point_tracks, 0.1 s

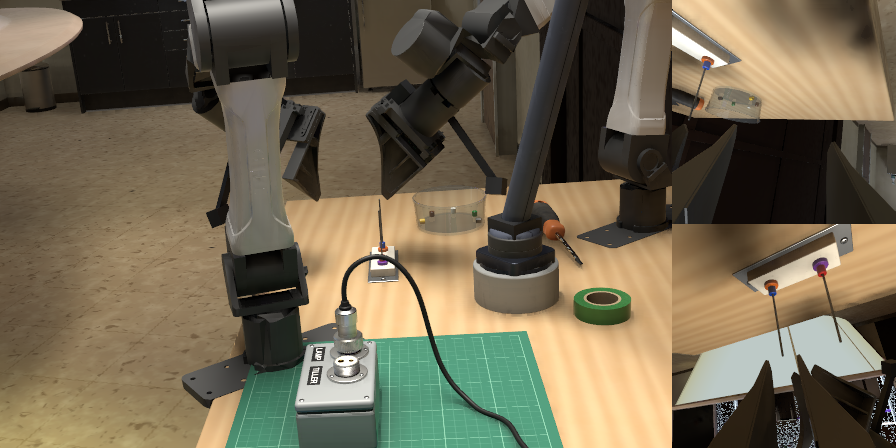R 76 -47 1214, -65 60 47, -35 32 -88, 22. L -57 -46 1248, 60 39 70, -71 -15 69, 75. Camera 1301, -9 -94 -32
0: (455.9, 129.1, 1.157)
1: (396.5, 183.2, 1.233)
2: (387.2, 192.2, 1.195)
10: (233.5, 150.5, 1.164)
11: (270.2, 185.1, 1.280)
12: (317.2, 194.1, 1.215)

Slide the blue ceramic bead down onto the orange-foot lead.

0: (466.7, 103.5, 1.150)
1: (409.3, 162.0, 1.226)
2: (400.2, 170.6, 1.189)
10: (233.5, 150.4, 1.164)
11: (270.2, 184.9, 1.281)
12: (317.1, 194.0, 1.215)
